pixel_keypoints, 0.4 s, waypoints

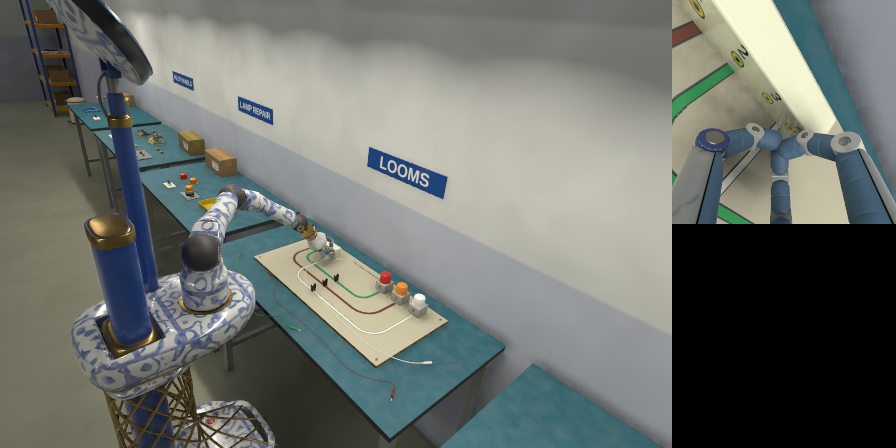R -33 134 1871, 48 55 68, 83 -1 -56, 1, tips 0 -11 135, 1 2 129, -12 2 135. Base. Camera 1022, 6 -89 -46

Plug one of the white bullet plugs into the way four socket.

R479521500491542499493542502t500511492i495496496m518495488 B500500500
